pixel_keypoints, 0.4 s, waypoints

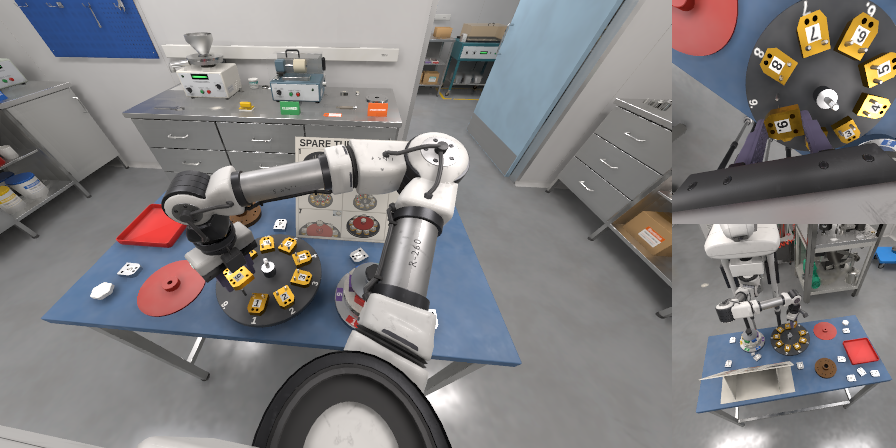R -214 117 500, 1 70 72, 64 -55 53, 46. Base. Head 8 46. Camera 553, 0 -69 -72

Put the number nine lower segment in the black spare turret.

R374537516383598521407575505 B500500500
